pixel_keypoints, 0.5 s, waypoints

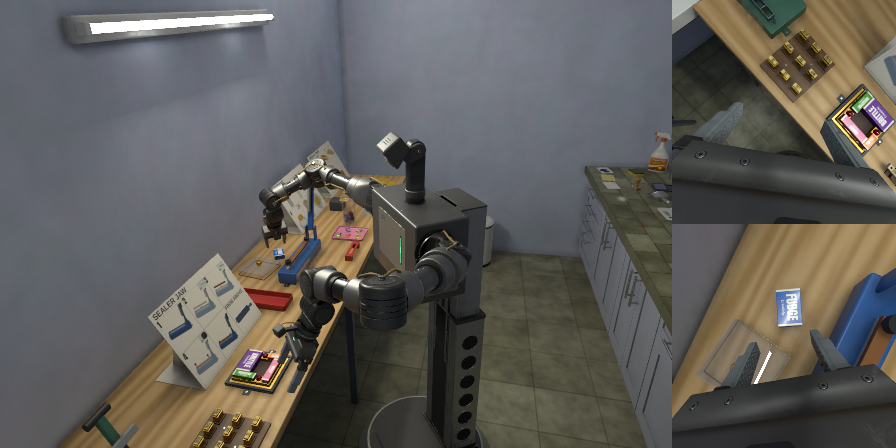R -284 89 2186, -5 64 77, 93 -25 27, 71. L -132 401 1246, -40 89 23, -32 -37 87, 109. Base. Camera 1076, -6 -91 -41

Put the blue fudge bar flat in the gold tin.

R440510533432532536450529531 L467665500 B500500500
